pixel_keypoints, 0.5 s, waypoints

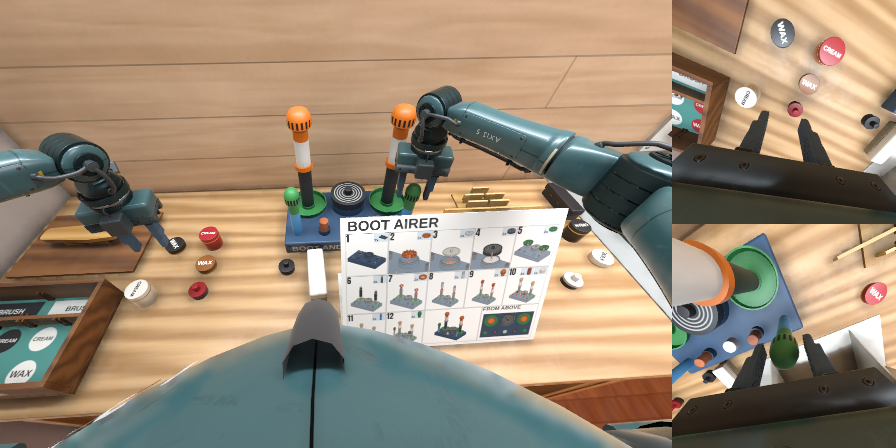R 185 -75 638, 0 65 76, 99 11 -9, 52. L -387 38 550, -1 65 76, 97 -19 17, 42. Base. Head -3 49. Camera 615, 0 -65 -76

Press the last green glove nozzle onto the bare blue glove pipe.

R621326328583408355618413353 L278464501 B500500500 E500500
